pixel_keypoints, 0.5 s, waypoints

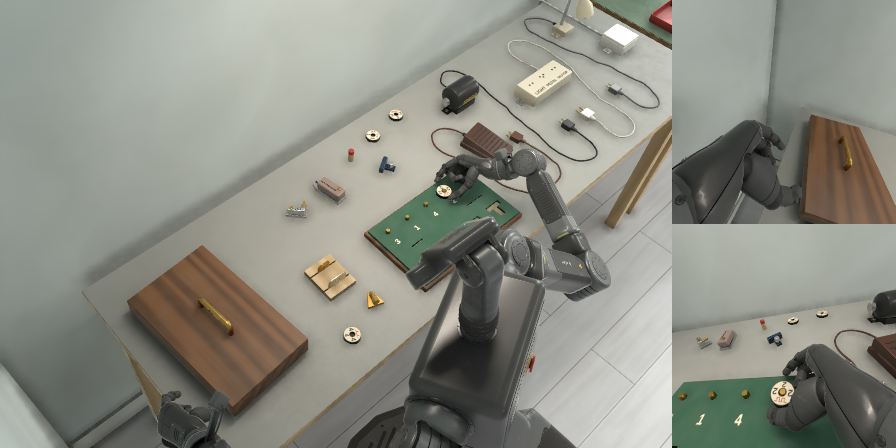R 287 -96 1794, -68 67 31, -46 -71 52, 33, tips 15 14 125, 14 80 125, 6 44 73, -10 40 64, -22 40 58. L -263 327 1280, 13 -13 98, 98 19 -10, 38, tips 15 -10 124, 15 -83 125, 7 -44 74, -10 -40 66, -21 -39 60. Base. Camera 1406, 3 -61 -80

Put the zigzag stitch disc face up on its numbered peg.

R640360460610421461598396465t500496500i500504500m500500500r500500501l501499501 L336800500374765500344755500t500500500i500499500m500500501r501500500l500500501 B500500500
